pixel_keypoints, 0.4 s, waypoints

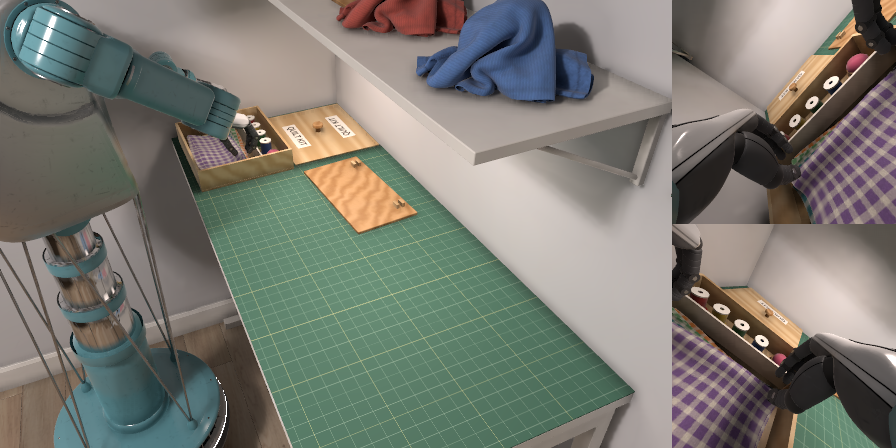R -250 -198 1487, 11 71 70, 91 -36 22, 20, tips 15 29 124, 21 64 125, 4 64 125. L -334 -305 1635, 12 71 70, -90 37 -22, 20, tips 15 -29 125, 21 -64 126, 4 -64 125. Base. Camera 1587, -4 -80 -59

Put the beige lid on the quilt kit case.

R396309488397373487414365489t500500500i500500500m500499500 L375268489380328489391322488t500500500i500499500m500500500 B500500500
